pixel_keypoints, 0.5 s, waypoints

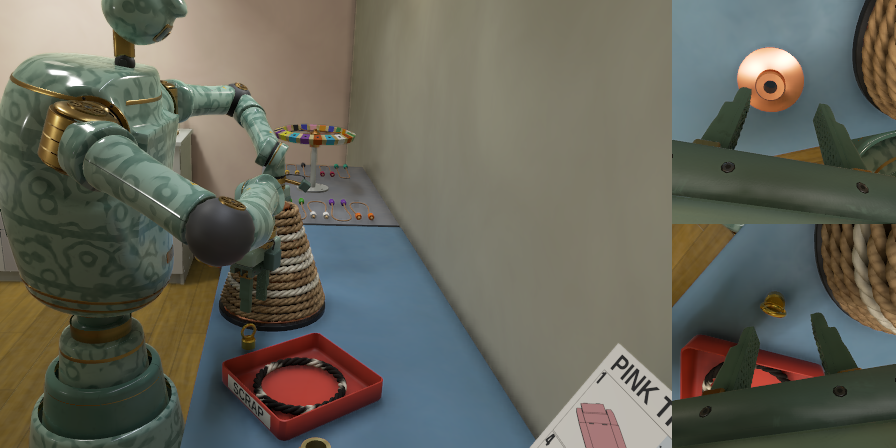R -161 148 1135, -10 94 33, 38 -27 89, 50. L -161 26 1507, -1 96 28, -37 26 -89, 60. Base. Camera 598, 6 -95 -31

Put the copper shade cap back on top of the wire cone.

R413538498407637494418613498 L438453512433526513440511515 B500500500
